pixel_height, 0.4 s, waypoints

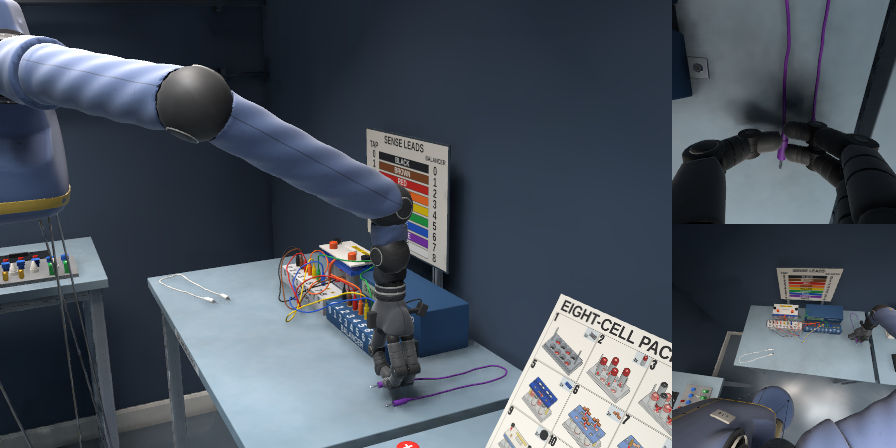R 94 663 1279, 0 100 -8, 42 -7 -91, 1, tips 0 -14 159, 15 8 160, -15 12 161. Base. Camera 690, -1 25 97, 100 2 0

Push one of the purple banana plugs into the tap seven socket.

R359351087500561496499t500514491i500489493m500487493 B500500500
